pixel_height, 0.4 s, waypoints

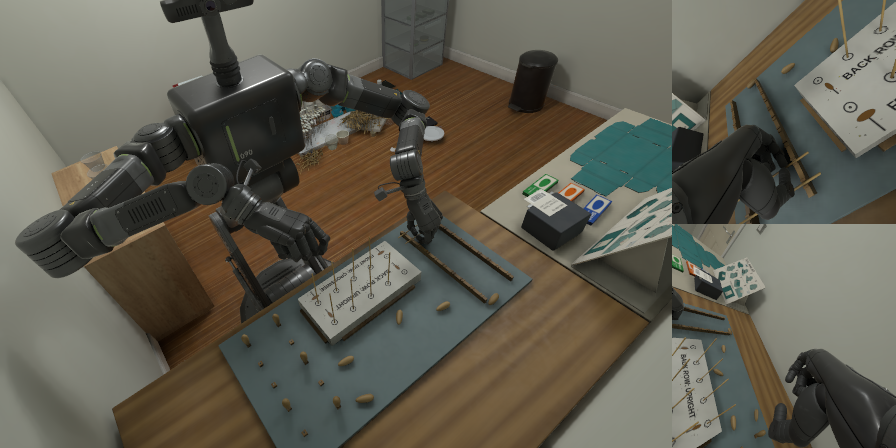R -113 580 465, 24 94 -23, 93 -29 -22, 19, tips 16 23 106, 17 70 107, 6 44 74, -10 40 66, -21 39 59. L 147 857 738, -10 98 14, -58 -17 79, 0, tips 18 -38 106, 19 -53 108, 7 -43 74, -10 -40 66, -21 -39 60. Base. Camera 878, -7 72 69, 100 10 0

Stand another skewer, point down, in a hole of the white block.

R306257297500500500501t500500500i499500500m500500500r500500500l500500500 L416235026t500499499i500501499m500500500r500500500l500500500
